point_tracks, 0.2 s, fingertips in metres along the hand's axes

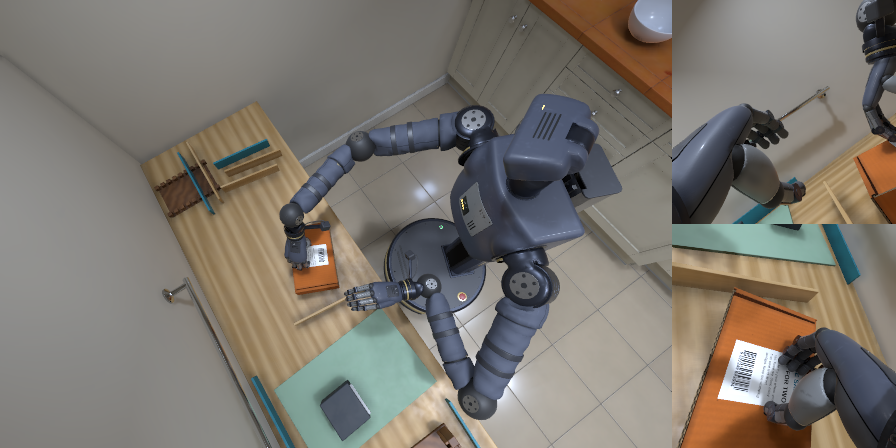R -100 104 1129, 16 13 98, -12 99 -11, 49, tips 15 14 124, 21 79 125, 4 78 125, -12 80 122, -27 82 110. L 61 218 983, -78 32 54, 60 15 78, 59, tips 15 -10 124, 21 -84 125, 4 -84 125, -12 -84 122, -27 -87 109. Base. Camera 1995, -5 -31 -95
0: (297.5, 250.9, 1.012)
1: (308.0, 242.8, 1.133)
2: (305.3, 262.2, 1.125)
3 thumb: (0.015, 0.014, 0.124)
4 index: (0.021, 0.079, 0.125)
5 middle: (0.004, 0.078, 0.125)
6 ring: (-0.012, 0.080, 0.122)
7 little: (-0.027, 0.082, 0.110)
10: (388.5, 285.4, 0.918)
11: (361.6, 293.6, 1.014)
12: (347.3, 294.1, 0.952)
13 thumb: (0.015, -0.010, 0.124)
14 index: (0.021, -0.084, 0.125)
15 middle: (0.004, -0.084, 0.125)
16 ring: (-0.012, -0.084, 0.122)
17 little: (-0.027, -0.087, 0.109)
base: (0.000, 0.000, 0.000)

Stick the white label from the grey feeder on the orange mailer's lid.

0: (297.5, 250.9, 1.018)
1: (308.2, 242.0, 1.139)
2: (305.5, 262.2, 1.132)
3 thumb: (0.015, 0.015, 0.124)
4 index: (0.020, 0.079, 0.125)
5 middle: (0.003, 0.084, 0.127)
10: (388.0, 285.4, 0.919)
11: (361.2, 293.6, 1.014)
12: (346.8, 294.1, 0.952)
16 ring: (-0.012, -0.085, 0.122)
